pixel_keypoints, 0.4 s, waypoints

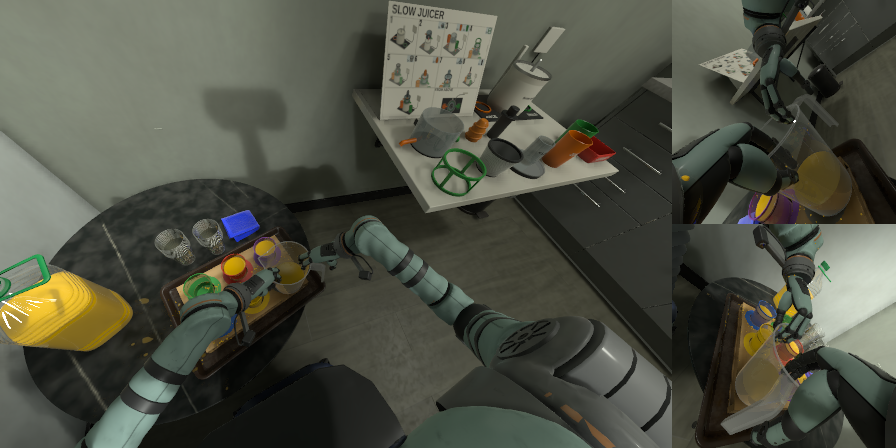R -51 120 629, -18 53 83, -98 -10 -16, 66, tips 13 0 104, 18 79 105, 3 79 105. L -167 161 603, 7 32 95, -55 80 -23, 0, tips 12 -35 104, 18 -48 106, 4 -48 105. Base. Head -29 39. Camera 1172, 16 -54 -83

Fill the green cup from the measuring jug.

R487534499496563499466560498t500499500i500500500m500500500 L420582501433597497442578505t500513500i500488499m500489500 B500500500 E501500
